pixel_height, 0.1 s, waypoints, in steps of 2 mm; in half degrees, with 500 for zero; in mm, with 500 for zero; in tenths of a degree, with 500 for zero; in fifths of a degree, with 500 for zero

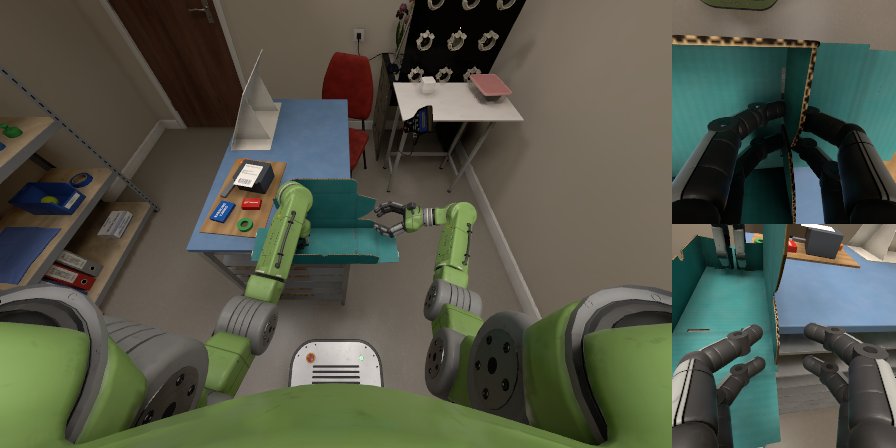R 153 667 446, -90 39 20, 15 -16 98, 38, tips 18 -27 147, 18 27 147, -18 27 147, -18 -28 147. L -142 706 375, -13 99 1, -99 -13 0, 0, tips 18 8 145, 18 -4 144, -18 -5 144, -18 6 146. Base. Head 0 57. Camera 1564, 0 84 54, 100 0 0

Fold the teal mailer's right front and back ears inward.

R383219450498500500496t500500500i500500500m500500500r500500500 L295243426499499500500t500470480i500539468m500541468r500456465 B500500500 E498500
